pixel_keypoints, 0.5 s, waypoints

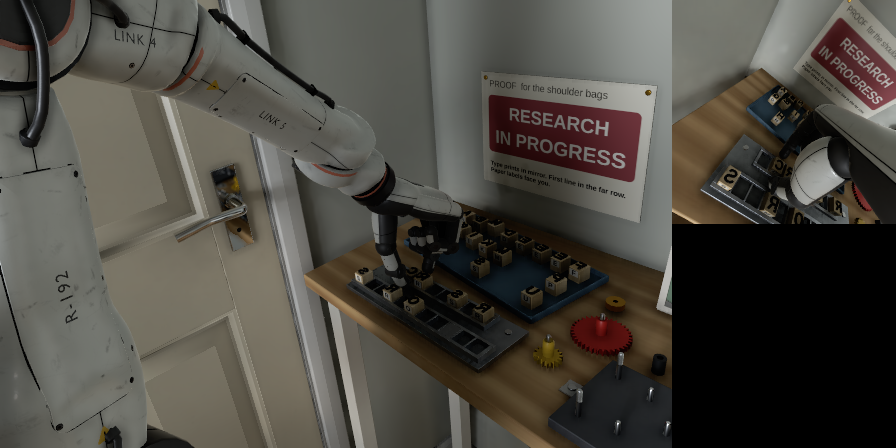R 128 75 835, 15 89 44, 79 -38 49, 20, tips 21 38 177, 22 95 178, 9 64 94, -14 57 85, -31 58 76. Camera 494, -15 -88 -45

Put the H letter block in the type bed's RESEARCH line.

R570450488567561488586545490t500497500i500503500m500498511r500500507l502498508
